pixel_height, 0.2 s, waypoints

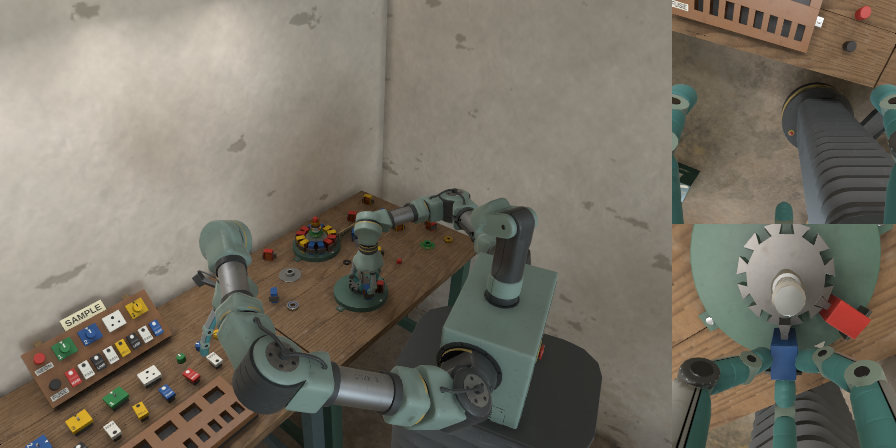R 79 1076 1264, 0 100 0, 98 0 -21, 18, tips 0 -18 147, 14 10 146, -13 9 145. L -213 779 773, 0 100 0, -4 0 100, 142, tips 0 82 147, 71 -41 147, -71 -41 147. Base. Camera 1159, -1 55 84, 100 2 0

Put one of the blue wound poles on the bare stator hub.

R367289072500501500485t500511495i488490493m509496495 L241333380500501500500
